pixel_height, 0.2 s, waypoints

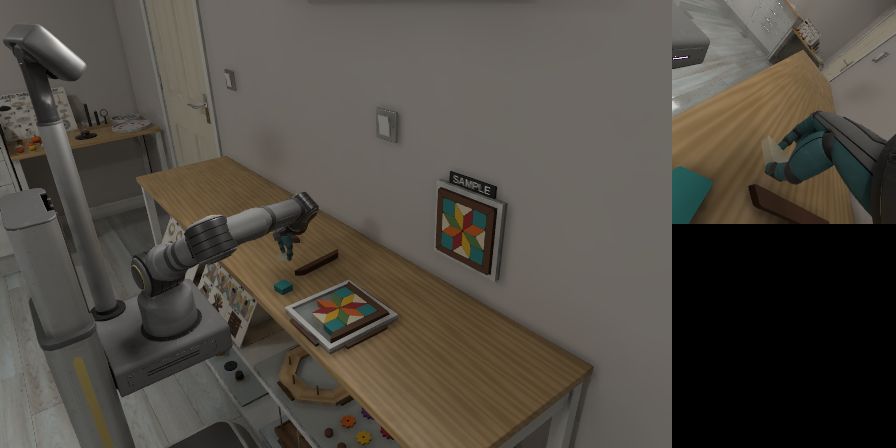R -179 699 1242, -2 100 4, -52 -4 86, 12, tips 13 21 105, 13 55 105, 5 37 55. Base. Camera 764, -2 44 90, 100 5 0

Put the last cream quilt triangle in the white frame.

R297262064499497500488t501508498i501494499m500500500 B500500500
